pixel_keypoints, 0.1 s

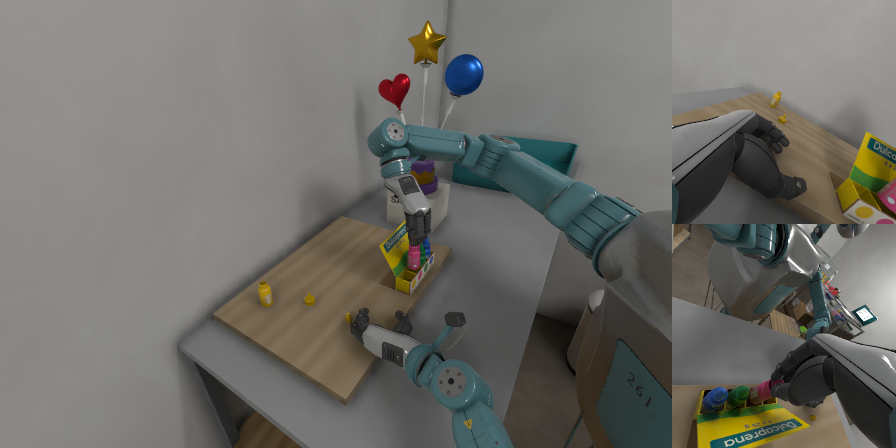R 171 29 734, 9 86 50, 28 46 -84, 1, tips 14 39 125, 24 55 126, 6 55 125. L 93 183 674, 9 -21 97, 99 -2 -10, 52, tips 15 -13 124, 21 -80 126, 4 -80 126. Base. Camera 555, -7 -86 -51

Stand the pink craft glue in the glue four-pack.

R578452510575523506578528514t502510497i498493498m500497499 L548686500561635501528634500t500500500i500500500m500500500
